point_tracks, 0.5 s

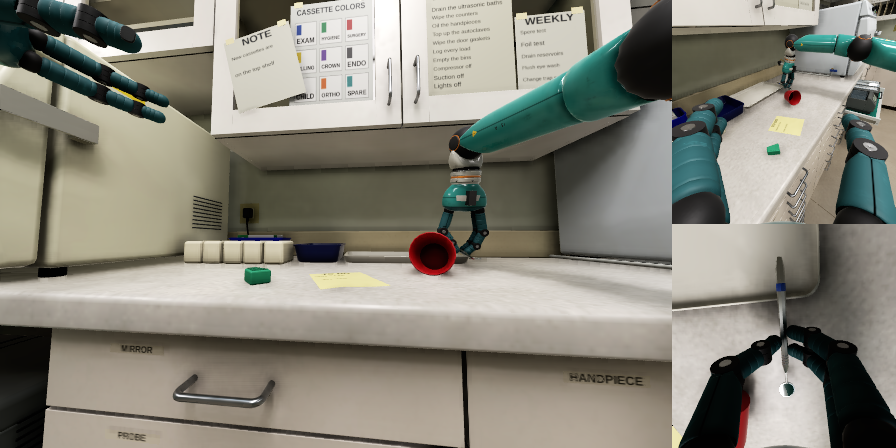R 294 55 528, 2 99 16, 99 0 -15, 5, tips 0 -11 146, 12 11 147, -12 11 147. L -209 -153 239, 84 18 51, 51 7 -86, 126, tips 0 75 145, 12 -74 147, -12 -74 147. Camera 65, 0 -100 7
0: (463.0, 194.9, 0.509)
1: (454.0, 246.0, 0.530)
2: (465.4, 246.2, 0.527)
3: (0.000, -0.011, 0.146)
4: (0.012, 0.011, 0.147)
5: (-0.012, 0.011, 0.147)
10: (-56.1, 2.8, 0.177)
11: (116.2, 35.1, 0.176)
12: (152.4, 105.4, 0.301)
13: (0.000, 0.075, 0.145)
14: (0.012, -0.074, 0.147)
15: (-0.012, -0.074, 0.147)

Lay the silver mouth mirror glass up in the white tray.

0: (462.5, 192.5, 0.511)
1: (454.4, 243.6, 0.532)
2: (463.5, 243.8, 0.528)
3: (0.000, -0.007, 0.144)
4: (0.012, 0.008, 0.146)
5: (-0.012, 0.008, 0.146)
